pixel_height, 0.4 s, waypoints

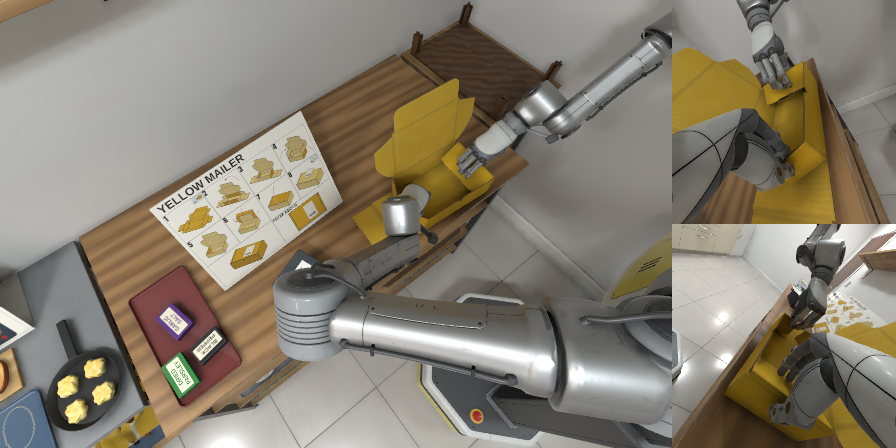R 359 850 572, -14 99 4, -85 -10 -51, 41, tips 14 22 134, 25 79 135, 6 80 135, -11 75 132. L 169 860 433, -4 100 8, -52 5 -85, 0, tips 17 -43 133, 24 -56 135, 7 -56 135, -12 -54 132. Base. Camera 916, -4 90 43, 100 5 0

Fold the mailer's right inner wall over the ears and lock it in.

R473168060510503481483t501508499i500497500m500499500r500500500 L411215049500500500500t501471487i498515493m499509495r501509496 B500500500
